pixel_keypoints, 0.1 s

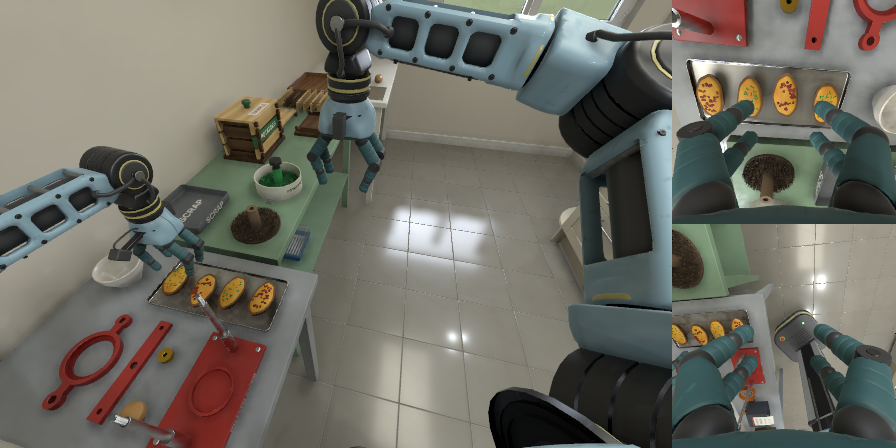R 18 -86 468, 0 72 69, 95 21 -22, 57, tips 19 -37 131, 19 37 131, -19 37 131, -19 -37 131. L -334 78 556, 0 72 69, -99 -11 12, 58, tips 19 37 131, 19 -37 131, -19 -37 131, -19 37 131. Base. Head -22 44. Camera 606, 0 -72 -70

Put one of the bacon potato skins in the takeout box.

R505319517483415517526427514t500500500i500500500m500500500r500500500 L331513586337563575371571576t500500500i500500500m500500500r500500500 B500500500
